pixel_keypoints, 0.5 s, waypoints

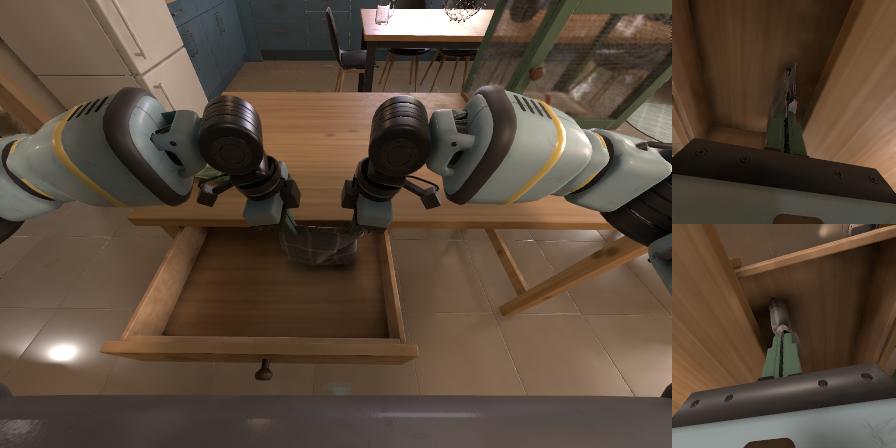R 39 8 441, -18 54 82, -1 83 -55, 2. L -91 7 443, 17 55 82, 1 -83 56, 3. Base. Head 0 52. Camera 1191, 0 -62 -79

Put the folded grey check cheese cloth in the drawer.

R540518485520556487520568494 L428516483454555486454566494 B500500500
